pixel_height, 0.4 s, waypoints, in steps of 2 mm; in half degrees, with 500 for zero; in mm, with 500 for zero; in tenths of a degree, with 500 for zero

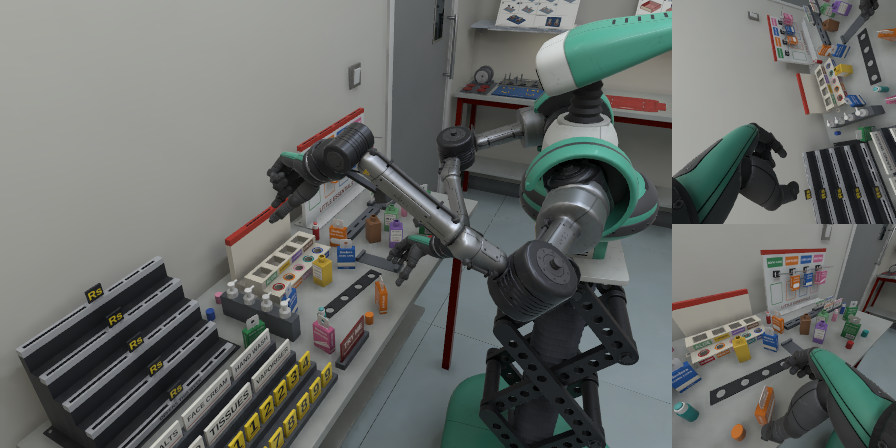R 127 734 1017, -59 80 -5, -8 0 100, 84, tips 15 -3 125, 21 96 125, 4 96 125, -12 97 122, -28 97 106. L -119 425 780, -69 72 -4, 5 -1 -100, 24, tips 15 -20 124, 15 -74 126, 6 -43 74, -10 -40 66, -22 -39 59. Base. Camera 1675, -2 51 86, 100 3 0

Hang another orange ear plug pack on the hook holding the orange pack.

R387279455500492500476t500512500i500485500m500487500r500487500l500479503 L276208625500500500501t500500500i500500499m500499500r500500499l500500500 B500500500
